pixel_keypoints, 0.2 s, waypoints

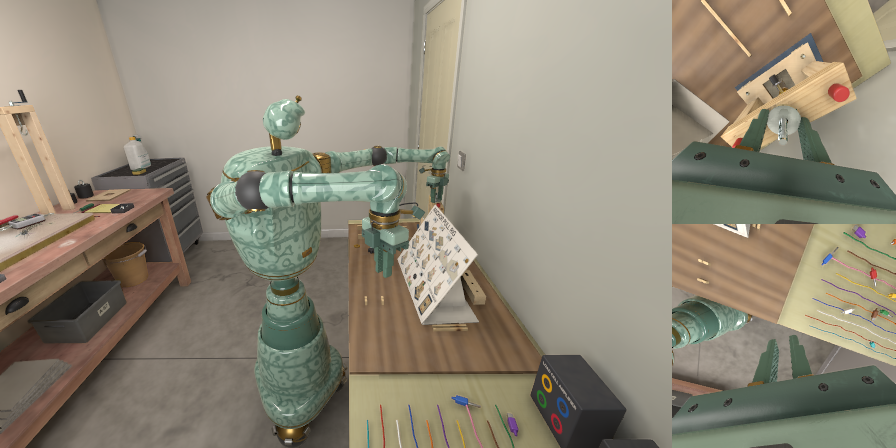R 114 108 746, 5 91 41, 53 33 -78, 17. L 496 -124 1539, 6 91 40, 82 -27 51, 42. Base. Camera 765, -5 -91 -41

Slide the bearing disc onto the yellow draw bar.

R547498500 L600426500604458503594464498 B500500500
